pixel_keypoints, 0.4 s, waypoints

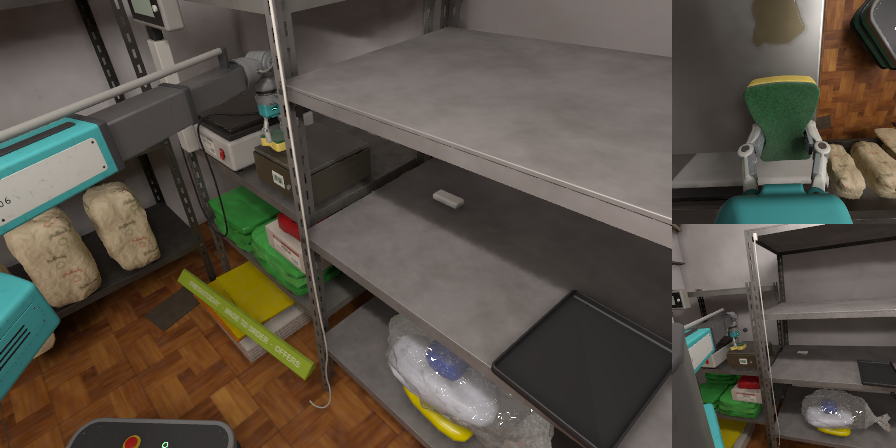R -170 -251 1161, 13 83 54, -75 43 -50, 40. Camera 665, -7 -80 -60

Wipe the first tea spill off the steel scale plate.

R432315510449372508433381512
